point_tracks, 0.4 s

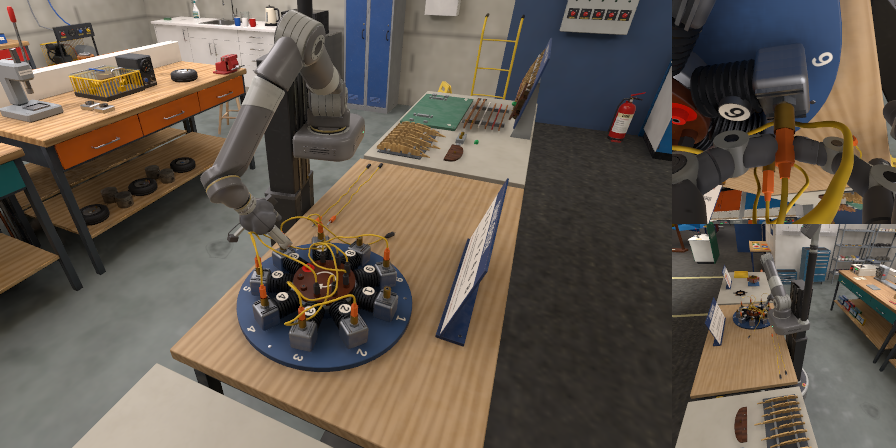R -156 45 1178, 44 52 73, -54 -49 68, 8, tips 0 -16 157, 30 95 176, 0 15 160, -30 95 176. Base. Camera 1644, 0 -83 -56
0: (258.8, 216.5, 1.090)
1: (284.6, 240.5, 1.168)
2: (280.3, 235.6, 1.187)
3: (0.000, -0.016, 0.157)
4: (0.030, 0.095, 0.176)
5: (0.000, 0.015, 0.160)
6: (-0.030, 0.095, 0.176)
base: (0.000, 0.000, 0.000)

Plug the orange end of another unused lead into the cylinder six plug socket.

0: (258.8, 216.8, 1.090)
1: (285.5, 241.6, 1.165)
2: (279.6, 234.9, 1.191)
3: (0.000, -0.023, 0.158)
4: (0.030, 0.099, 0.174)
5: (0.000, 0.022, 0.161)
6: (-0.030, 0.099, 0.174)
